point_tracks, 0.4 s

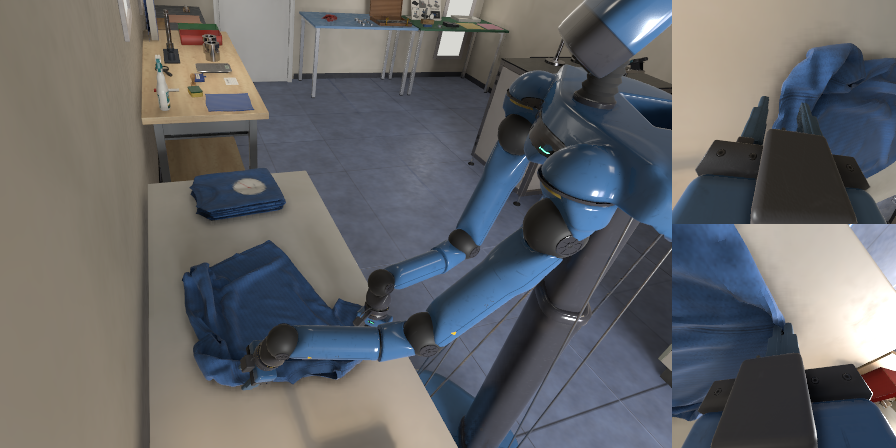R 96 370 1259, -13 93 34, 89 27 -38, 2. L -230 392 1101, -50 58 65, -25 -81 53, 43. Base. Camera 1061, 10 -79 -60
0: (374.2, 313.6, 1.218)
1: (364.0, 347.1, 1.263)
2: (371.0, 349.9, 1.255)
10: (264.0, 357.6, 1.024)
11: (244.1, 363.1, 1.118)
12: (247.4, 387.3, 1.085)
base: (0.000, 0.000, 0.000)

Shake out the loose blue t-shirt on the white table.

0: (374.2, 313.6, 1.218)
1: (364.4, 347.2, 1.263)
2: (370.8, 349.8, 1.255)
10: (260.1, 358.8, 1.058)
11: (241.0, 370.0, 1.145)
12: (245.0, 392.7, 1.107)
